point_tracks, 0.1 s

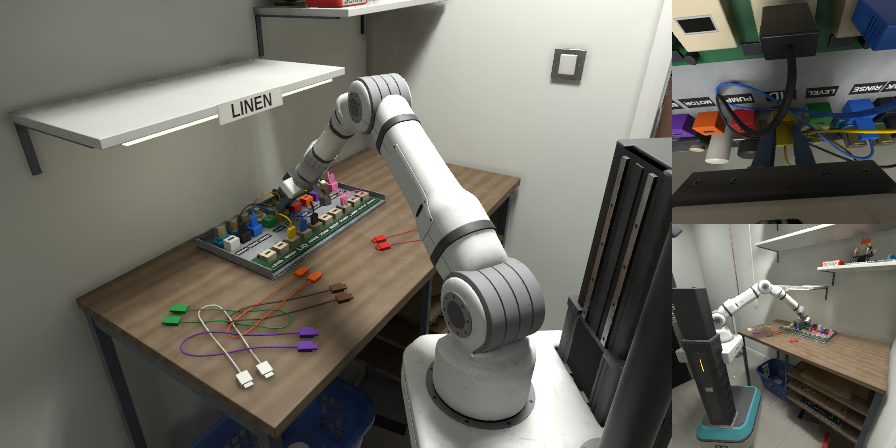R -147 -54 1378, -49 52 70, -59 40 -70, 21. Base. Camera 651, -4 -88 -47
0: (301.7, 179.5, 1.294)
1: (287.9, 201.4, 1.392)
2: (278.4, 206.7, 1.364)
base: (0.000, 0.000, 0.000)

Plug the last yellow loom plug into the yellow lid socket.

0: (301.2, 179.1, 1.292)
1: (289.5, 200.3, 1.396)
2: (276.4, 207.6, 1.358)
